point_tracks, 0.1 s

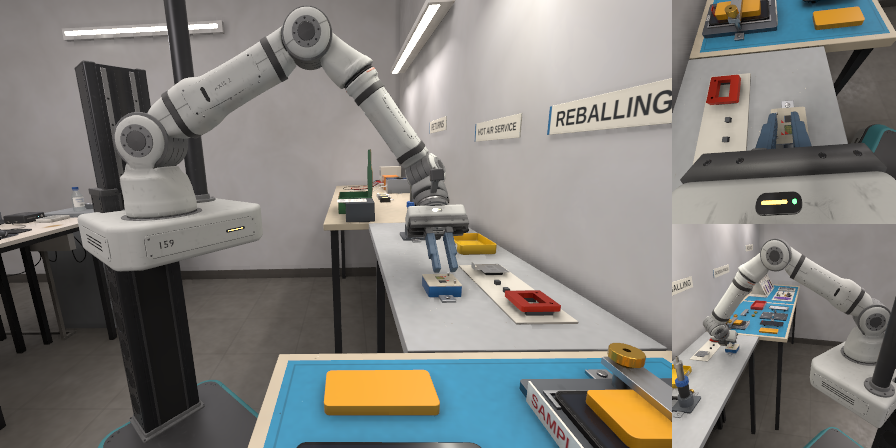R 201 75 594, 1 84 -54, -100 3 4, 19. Camera 1056, -3 -98 -21
0: (432.5, 210.4, 0.659)
1: (454.3, 263.3, 0.593)
2: (433.0, 263.9, 0.594)

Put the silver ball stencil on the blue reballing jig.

0: (433.4, 204.3, 0.655)
1: (459.3, 258.2, 0.595)
2: (431.4, 258.9, 0.594)
